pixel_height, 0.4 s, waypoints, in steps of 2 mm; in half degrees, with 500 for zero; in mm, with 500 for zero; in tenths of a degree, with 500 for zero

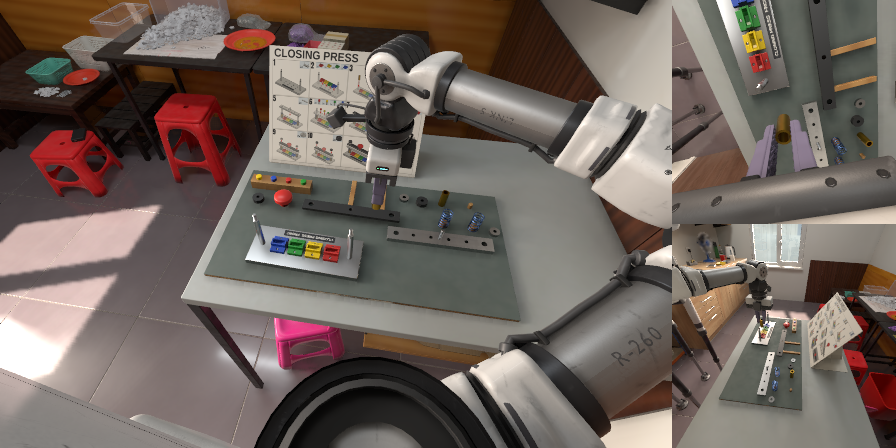R 78 413 403, 0 100 0, 19 0 98, 17. Base. Camera 1414, 0 78 63, 100 0 0

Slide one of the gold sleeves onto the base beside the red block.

R353205496500500500494 B500500500
